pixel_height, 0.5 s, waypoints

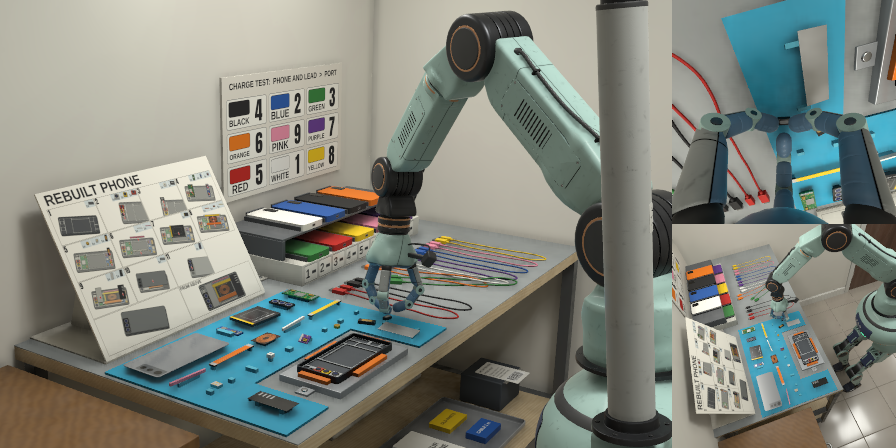R 106 598 1587, -4 99 -11, -97 -6 -23, 14, tips 0 -15 132, 13 7 133, -13 8 132. Base. Camera 614, 0 26 96, 100 -1 0

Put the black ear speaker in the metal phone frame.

R387317004500500500499t500499500i501501500m500501500
